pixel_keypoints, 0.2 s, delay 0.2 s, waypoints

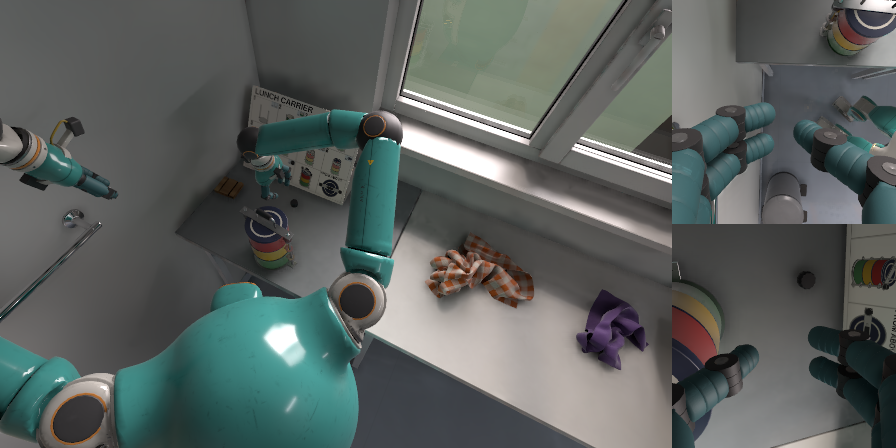R -169 -107 998, 10 35 93, 46 -85 26, 33, tips 0 -26 145, 12 24 146, -12 25 146. L -443 -65 642, 9 26 96, 88 43 -19, 12, tips 0 15 145, 12 -14 147, -12 -14 147. Base. Camera 997, 4 -53 -85

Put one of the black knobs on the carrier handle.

R445420610447462592457440598t500499499i500500500m500499500 L212406500274452500264444499t500500500i500500500m500500500 B500500501
